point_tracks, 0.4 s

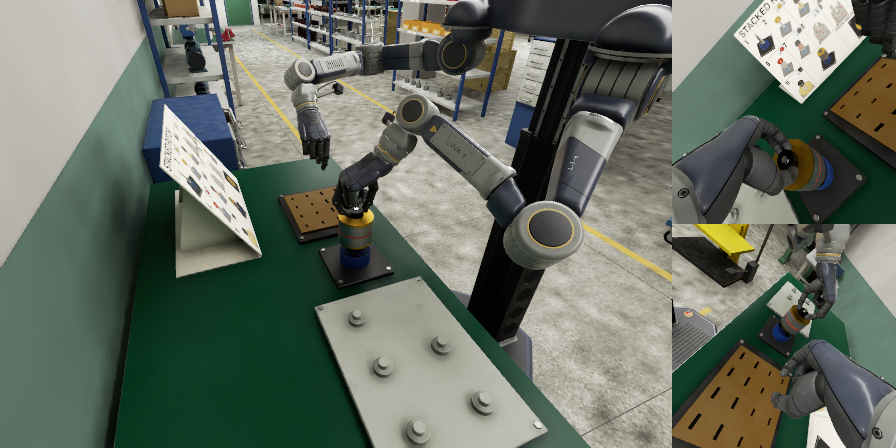R -42 -172 956, 1 82 57, 35 53 -77, 14, tips 15 27 124, 15 67 125, 6 43 74, -10 40 66, -21 39 59. L 45 -35 770, 2 82 58, 99 -10 11, 24, tips 18 -27 124, 23 -66 124, 6 -67 124, -10 -40 62, -21 -39 56. Base. Camera 564, -1 -82 -58
0: (318.2, 118.6, 0.887)
1: (318.0, 159.0, 0.969)
2: (321.9, 163.7, 0.943)
3: (0.015, 0.027, 0.124)
4: (0.015, 0.067, 0.125)
5: (0.006, 0.043, 0.074)
6: (-0.010, 0.040, 0.066)
7: (-0.021, 0.039, 0.059)
10: (356.3, 158.1, 0.700)
11: (364.8, 206.6, 0.772)
12: (345.5, 208.5, 0.767)
13: (0.018, -0.027, 0.124)
14: (0.023, -0.066, 0.124)
15: (0.006, -0.067, 0.124)
16: (-0.010, -0.040, 0.062)
17: (-0.021, -0.039, 0.056)
base: (0.000, 0.000, 0.000)

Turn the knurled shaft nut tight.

0: (317.9, 118.7, 0.887)
1: (317.8, 159.1, 0.969)
2: (321.6, 163.8, 0.943)
5: (0.006, 0.044, 0.074)
7: (-0.021, 0.040, 0.059)
10: (355.9, 158.6, 0.699)
11: (360.0, 210.4, 0.761)
12: (349.7, 205.9, 0.777)
13: (0.016, -0.051, 0.116)
14: (0.022, -0.056, 0.122)
15: (0.005, -0.057, 0.121)
16: (-0.010, -0.040, 0.058)
17: (-0.021, -0.039, 0.053)
